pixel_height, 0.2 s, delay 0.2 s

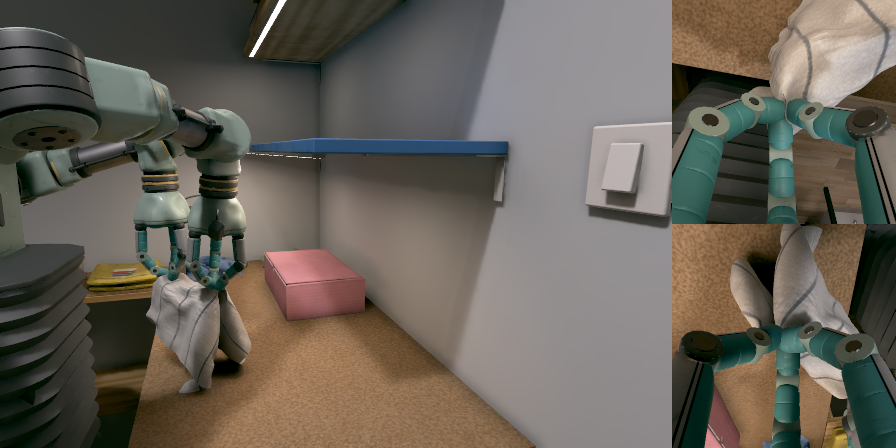R -202 220 679, -9 99 5, -96 -11 26, 0, tips 0 -8 143, 4 1 142, -5 7 144. L -300 220 730, 3 100 -2, 86 -3 -50, 0, tips 0 10 144, 8 -2 144, -2 -4 142. Base. Camera 385, 0 17 99, 100 -1 0

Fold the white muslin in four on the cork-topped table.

R206273185502526496511t500515490i482490486m519485483 L173261185502532497512t500483489i477511483m517512485 B500500500
